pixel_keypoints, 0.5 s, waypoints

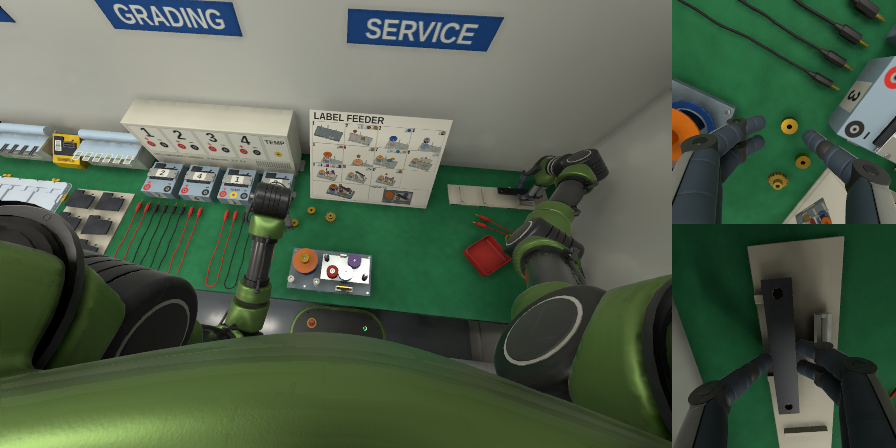R 672 -120 889, 1 42 91, -8 90 -42, 23, tips 0 -21 146, 12 20 147, -12 20 147. L -161 -19 781, 0 42 91, -28 -87 41, 38, tips 0 28 145, 12 -27 147, -12 -27 147. Base. Camera 785, 0 -42 -91

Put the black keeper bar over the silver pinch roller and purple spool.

R714418472687445471689455479t500514495i500490496m500490496 L441461500447476503451503498t500500500i500500500m500500500 B500500500
